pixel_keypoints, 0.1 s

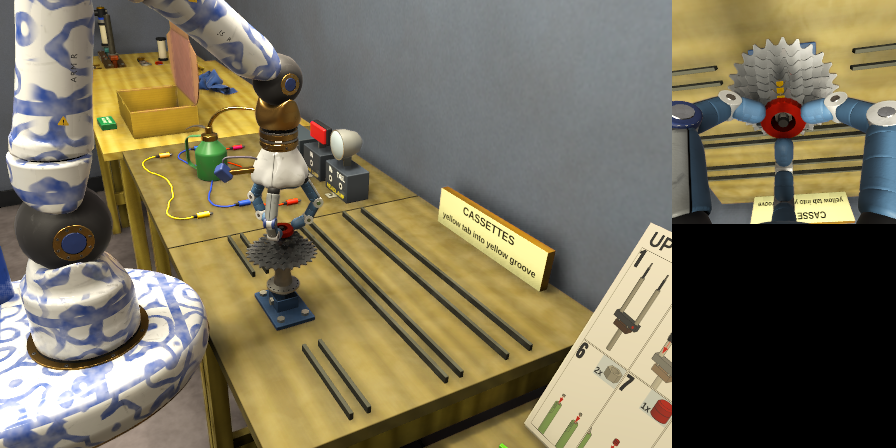R -92 11 935, -2 89 46, 17 -45 88, 35, tips 0 -26 132, 22 12 132, -22 12 132. Base. Camera 603, 2 -89 -46

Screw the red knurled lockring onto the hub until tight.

R443409499437515510453502489t500502499i495497498m503498499 B500500500
